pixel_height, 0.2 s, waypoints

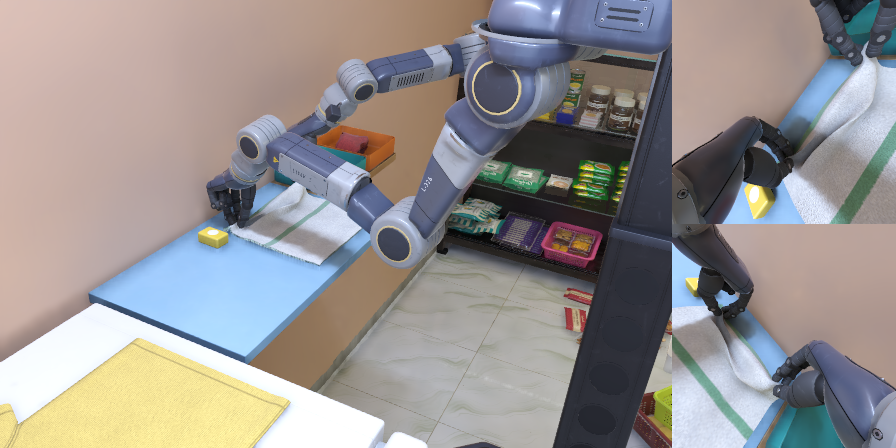R -54 553 1299, 1 100 0, -98 1 18, 1, tips 15 38 126, 25 53 126, 6 55 127, -10 43 56, -22 42 51. L -165 598 1153, 1 100 -2, 62 -2 -78, 0, tips 17 -42 122, 24 -57 125, 7 -57 125, -10 -43 56, -22 -42 50. Base. Camera 615, 2 46 89, 100 -5 0

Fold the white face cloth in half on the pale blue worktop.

R298173062500500500499t501520493i497490496m499490495r500500500l501500500 L240216028501497500501t500492497i499506498m500506498r500500500l500500500 B500500500
